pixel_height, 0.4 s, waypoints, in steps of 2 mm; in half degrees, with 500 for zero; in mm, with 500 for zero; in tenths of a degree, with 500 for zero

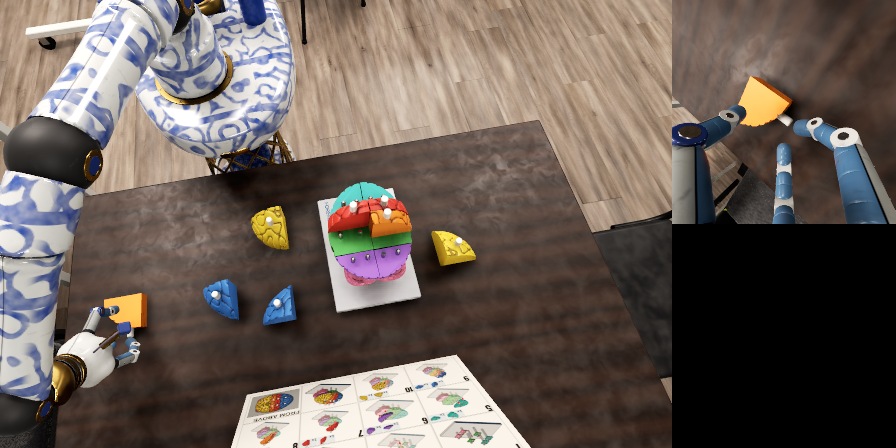R -451 766 80, -8 91 42, 14 42 -89, 49, tips 0 -56 147, 18 11 146, -18 10 147. Base. Camera 1566, -3 92 38, 100 3 0

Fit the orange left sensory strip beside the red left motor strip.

R122334392499499499501t500498500i500500500m500500500 B500500500
